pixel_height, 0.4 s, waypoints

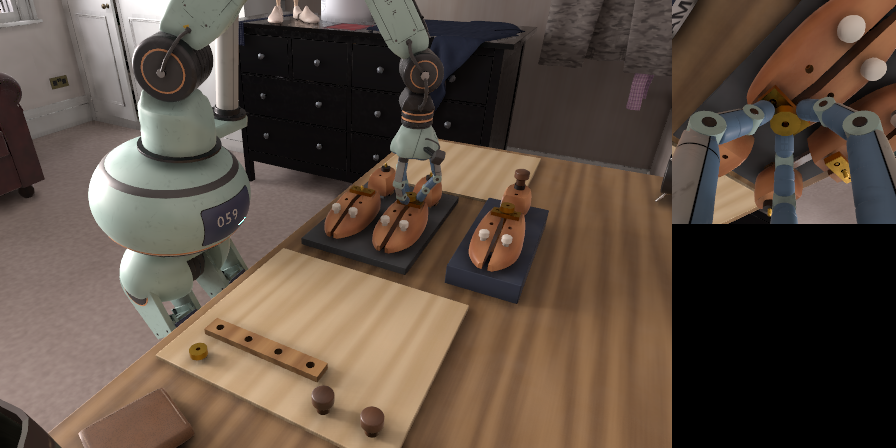R 155 448 914, 0 100 0, -98 0 18, 24, tips 0 -18 147, 18 11 147, -18 11 147. Base. Camera 538, 0 49 87, 100 0 0

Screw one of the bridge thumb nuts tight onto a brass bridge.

R410193090500506500481t500521489i476486485m524486485 B500500500
